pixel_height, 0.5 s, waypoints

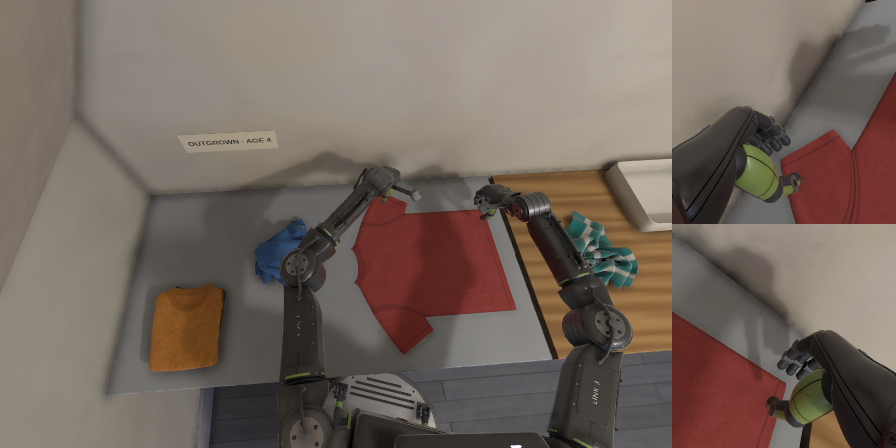R 461 872 511, 0 100 1, -7 -1 100, 38, tips 15 21 124, 21 73 126, 4 73 125, -12 74 122, -27 76 109. L 169 866 566, 1 100 1, -43 2 -90, 37, tips 14 -21 124, 21 -73 125, 4 -74 125, -12 -74 122, -27 -76 109. Base. Camera 920, 0 89 46, 100 0 0

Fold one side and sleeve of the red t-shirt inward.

R478213016499500500500t500499500i500500500m500500500r500500500l500500500 L384198022500502500499t500500500i500500500m500500500r500500500l500500500
